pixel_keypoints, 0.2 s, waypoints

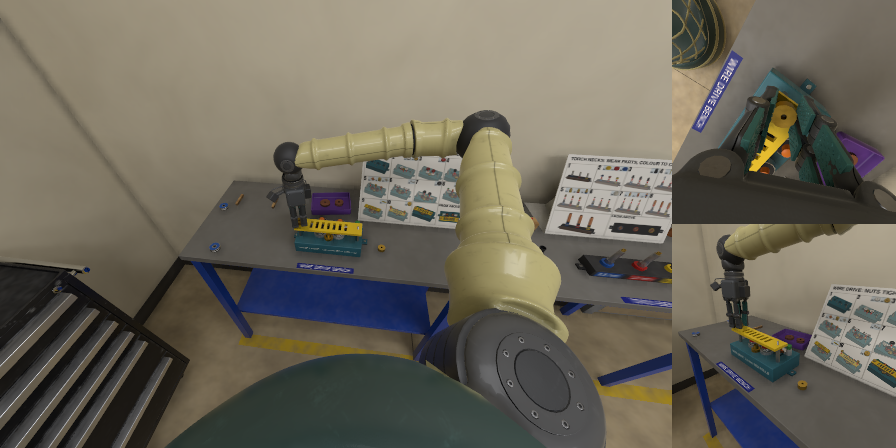R -128 -17 828, 0 71 71, -22 -69 69, 25. Base. Head -35 45. Camera 704, 0 -71 -71

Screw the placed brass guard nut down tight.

R458449500464499495461483504 B500500500 E501500
